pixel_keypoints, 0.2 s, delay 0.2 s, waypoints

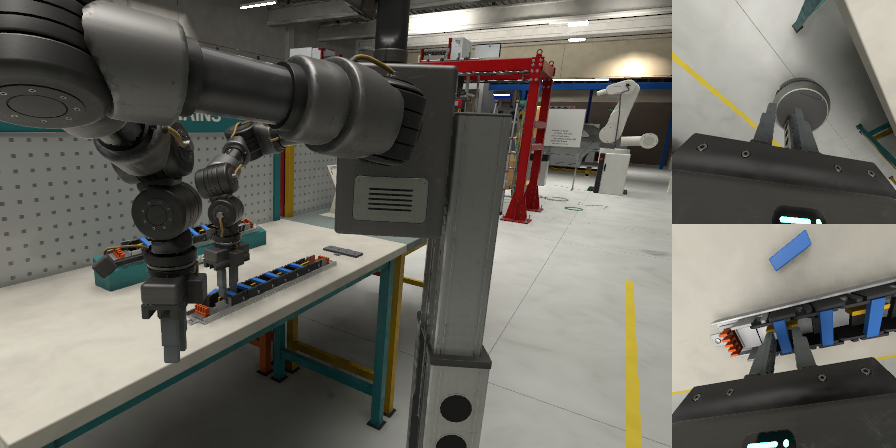R -278 171 1090, -4 97 23, 56 -17 81, 24. L -236 182 621, -4 97 23, -6 -24 97, 22. Base. Camera 476, 4 -97 -23

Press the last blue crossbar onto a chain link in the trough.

R383509529373575537394573520 L336568500344672500335695500 B500500500
